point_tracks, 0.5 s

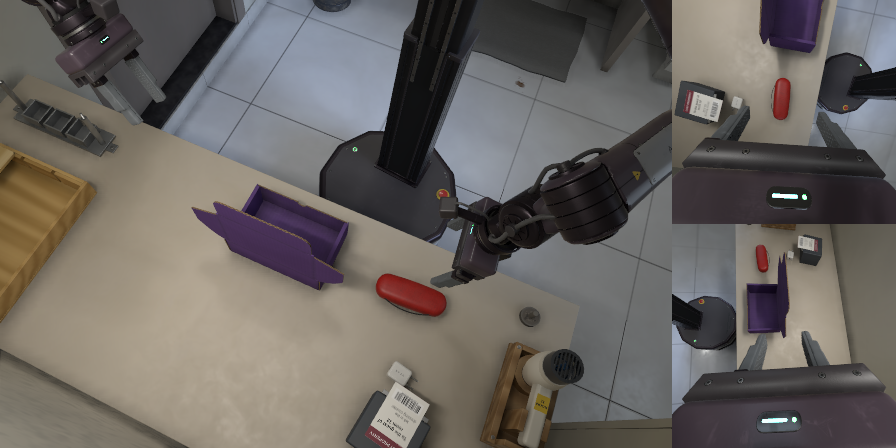R -298 -185 748, 43 68 59, -40 73 -55, 50. L 186 48 799, -31 28 91, 34 -86 38, 97. Base. Camera 1048, 3 -40 -92
0: (87.5, 33.9, 0.677)
1: (157.7, 91.3, 0.767)
2: (130.0, 117.9, 0.729)
10: (490.5, 233.1, 0.690)
11: (455.4, 221.6, 0.822)
12: (437.4, 283.5, 0.777)
base: (0.000, 0.000, 0.000)

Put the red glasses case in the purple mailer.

0: (101.3, 59.4, 0.723)
1: (166.0, 110.8, 0.813)
2: (140.4, 136.7, 0.774)
10: (480.1, 245.4, 0.736)
11: (448.4, 232.7, 0.867)
12: (431.1, 291.7, 0.822)
